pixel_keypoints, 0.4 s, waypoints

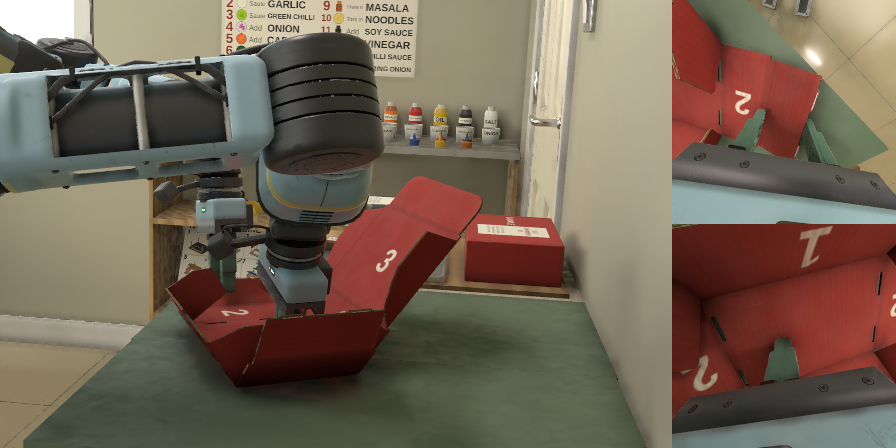R -64 149 1121, -12 91 40, -36 -42 83, 0. L -163 85 1351, 3 100 1, -36 0 93, 52. Base. Camera 1192, 4 -98 -20

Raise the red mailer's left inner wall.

R457566502448706502443691502 L389442483389567467395568491 B500500500
